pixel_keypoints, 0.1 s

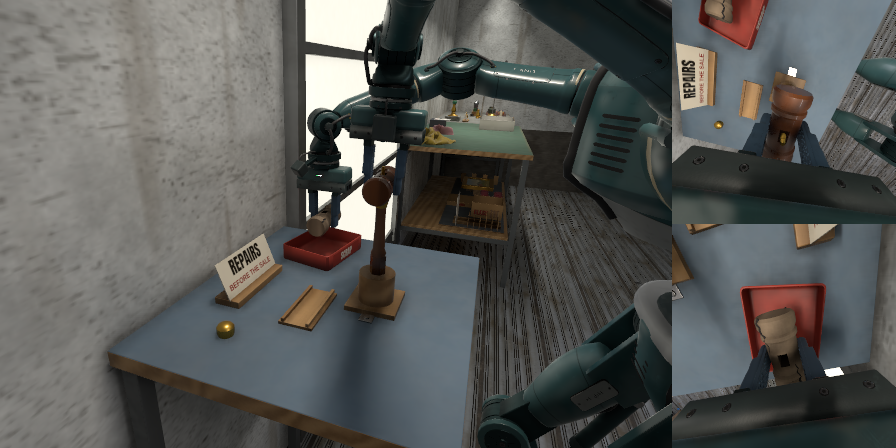R -26 -9 902, -1 93 36, -94 -13 33, 37. L 76 -63 659, -6 93 35, 95 16 -26, 37. Base. Camera 390, 2 -94 -35

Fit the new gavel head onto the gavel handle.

R487414500492493507484491493 L553327500568445497523436503
